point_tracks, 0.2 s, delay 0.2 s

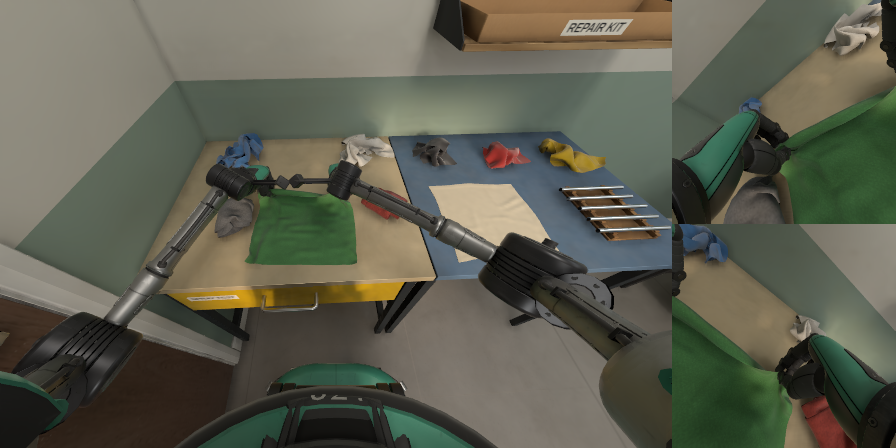R 0 -95 670, -1 44 90, 0 -90 44, 0, tips 15 48 121, 21 56 126, 4 53 124, -13 50 122, -27 52 109. L -201 -91 671, 0 44 90, 1 90 -44, 0, tips 15 -48 121, 22 -58 126, 4 -55 125, -13 -51 122, -28 -53 109. Base. Head 0 46. Camera 1300, 0 -61 -79
0: (335.2, 164.2, 0.562)
1: (335.0, 194.0, 0.666)
2: (334.9, 188.4, 0.675)
3: (0.015, 0.048, 0.121)
4: (0.021, 0.056, 0.126)
5: (0.004, 0.053, 0.124)
6: (-0.013, 0.050, 0.122)
7: (-0.027, 0.052, 0.109)
10: (255.0, 165.8, 0.563)
11: (267.4, 195.6, 0.666)
12: (268.2, 190.0, 0.675)
13: (0.015, -0.048, 0.121)
14: (0.022, -0.058, 0.126)
15: (0.004, -0.055, 0.125)
16: (-0.013, -0.051, 0.122)
17: (-0.028, -0.053, 0.109)
base: (0.000, 0.000, 0.000)
head: (0.000, 0.803)

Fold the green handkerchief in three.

0: (335.4, 164.0, 0.560)
1: (335.1, 193.7, 0.664)
2: (335.1, 187.8, 0.673)
3: (0.018, 0.067, 0.111)
4: (0.020, 0.039, 0.118)
5: (0.004, 0.049, 0.122)
10: (254.5, 165.3, 0.559)
11: (267.1, 195.0, 0.663)
12: (267.9, 189.4, 0.672)
13: (0.019, -0.066, 0.111)
14: (0.020, -0.040, 0.118)
15: (0.005, -0.048, 0.122)
